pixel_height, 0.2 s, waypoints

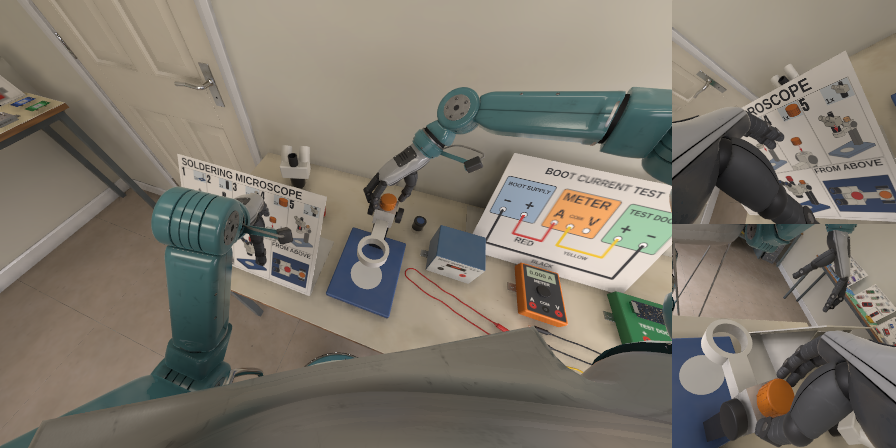R 128 416 361, 1 100 0, -97 1 -23, 51, tips 15 14 124, 21 80 125, 4 81 125. L -154 403 254, 0 100 0, 16 0 -99, 96, tips 15 12 123, 21 -106 124, 4 -106 125. Base. Camera 646, 0 82 57, 100 0 0

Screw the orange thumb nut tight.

R388199229500449500499t500500500i500499500m500500500 L262233243 B500500500
